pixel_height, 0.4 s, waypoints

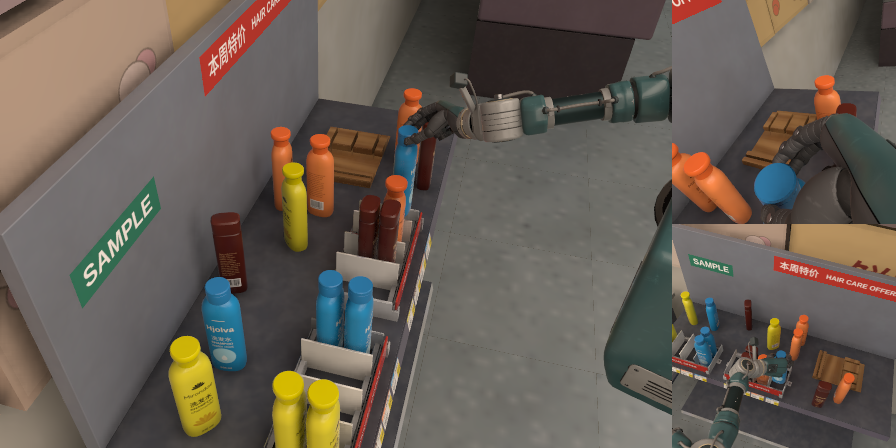R 162 696 1089, -76 64 13, 17 0 99, 34, tips 15 24 124, 23 73 126, 5 73 125, -10 43 56, -22 42 51. Base. Camera 975, 1 65 76, 100 -1 0

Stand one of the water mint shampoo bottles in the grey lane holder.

R407160214500500500485t502521494i499488498m500490497r500499500l501499501 B500499500
